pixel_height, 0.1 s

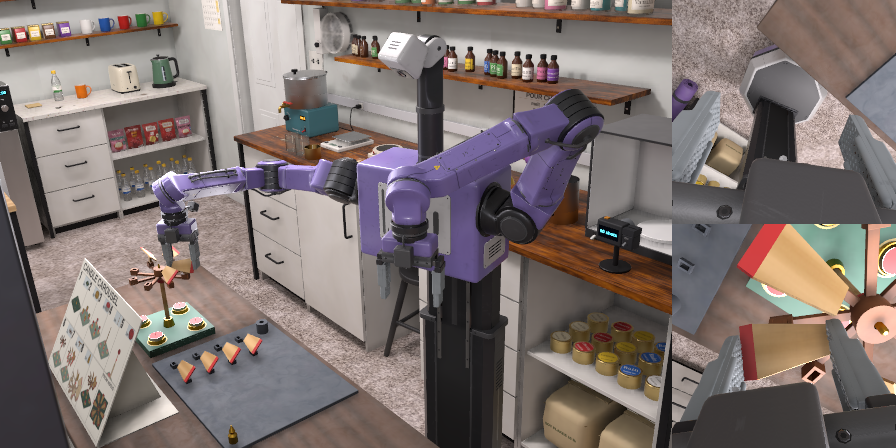R -461 770 1671, 1 100 -2, -98 1 18, 63. L 103 630 1164, 0 100 0, -91 0 41, 94. Base. Camera 987, -2 38 93, 100 7 0

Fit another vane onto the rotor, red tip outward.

R182266206500500500489 L409293358500500500500 B500500500
